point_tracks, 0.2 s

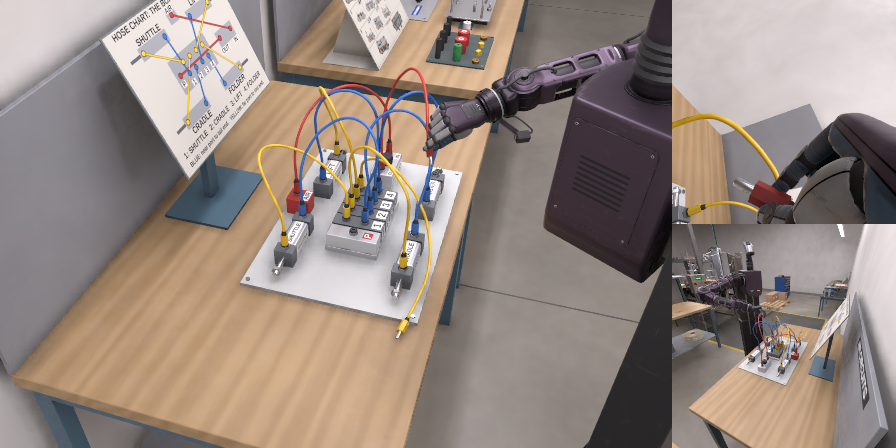R 180 -146 1260, -65 52 55, -63 2 -78, 2, tips 14 29 104, 13 49 105, 6 38 53, -9 36 47, -18 35 43. Base. Camera 1839, -1 -77 -64
0: (478.8, 106.5, 1.194)
1: (432.9, 146.2, 1.268)
2: (426.9, 145.5, 1.251)
3: (0.014, 0.029, 0.104)
4: (0.013, 0.049, 0.105)
5: (0.006, 0.038, 0.053)
6: (-0.009, 0.036, 0.047)
7: (-0.018, 0.035, 0.043)
base: (0.000, 0.000, 0.000)

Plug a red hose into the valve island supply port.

0: (471.5, 117.9, 1.193)
1: (428.8, 154.9, 1.276)
2: (422.3, 154.5, 1.262)
3: (0.017, 0.059, 0.088)
4: (0.020, 0.020, 0.089)
6: (-0.009, 0.035, 0.047)
7: (-0.018, 0.034, 0.044)
